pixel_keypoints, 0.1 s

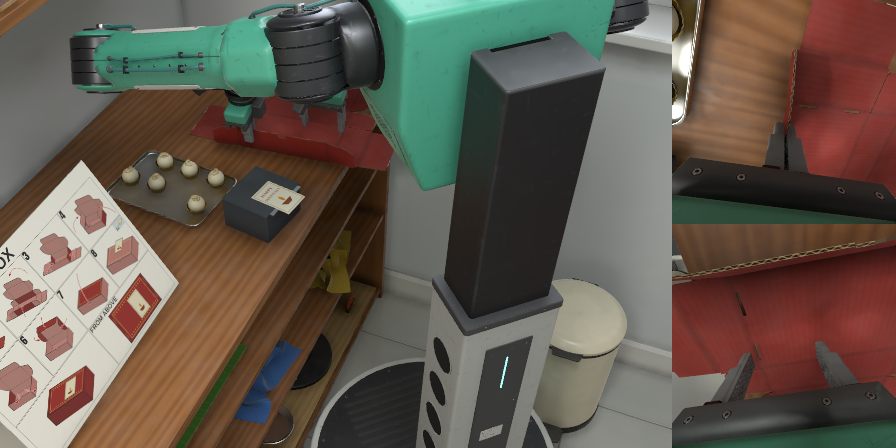R -29 -231 1895, 6 56 82, -96 -19 20, 75. L -192 -198 1855, 5 60 80, 28 -78 56, 1. Base. Camera 1999, -1 -72 -69

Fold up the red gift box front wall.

R482298503 L406310500418352506409382493 B500500500
